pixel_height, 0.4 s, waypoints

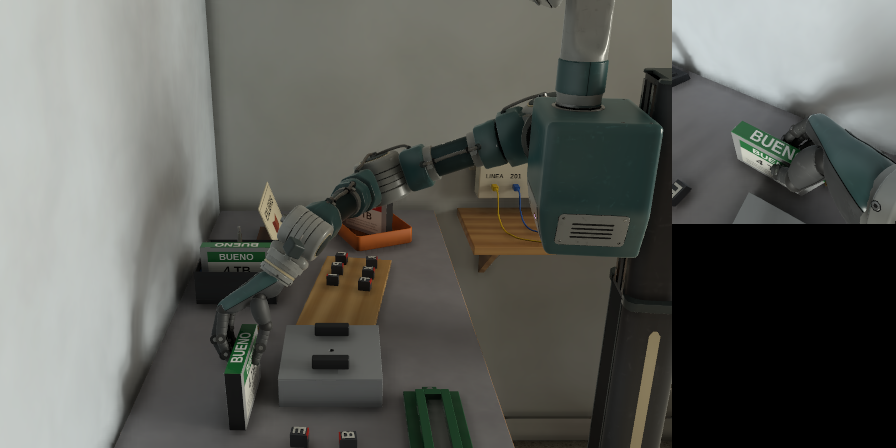R -151 613 985, 2 91 -42, -100 0 -6, 20, tips 16 28 124, 21 64 125, 4 63 125, -12 61 122, -28 61 109. Base. Camera 690, 0 37 93, 100 1 0

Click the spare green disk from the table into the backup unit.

R240333118500501500485t503531487i499481493m500491496r501495498l500499500 B500500500
